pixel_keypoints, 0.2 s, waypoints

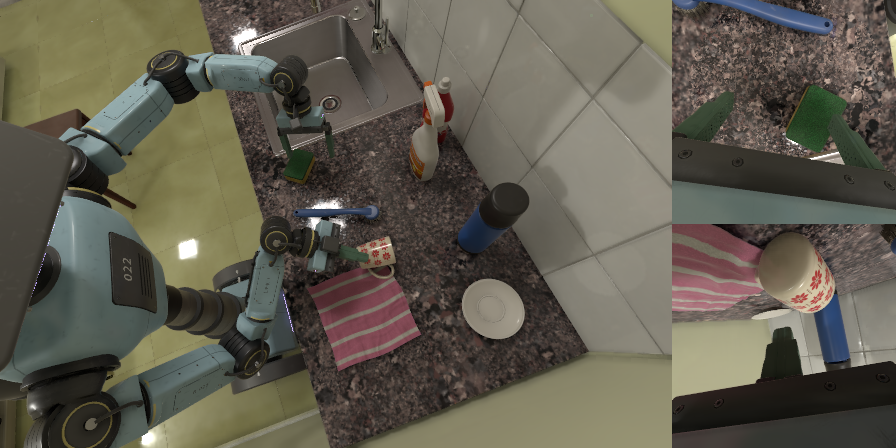R 62 79 753, 92 26 29, 17 -93 32, 0. L -70 -194 870, 16 67 72, -97 -3 25, 110. Camera 1744, -12 -35 -93

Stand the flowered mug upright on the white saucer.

R479531493525565489527529509
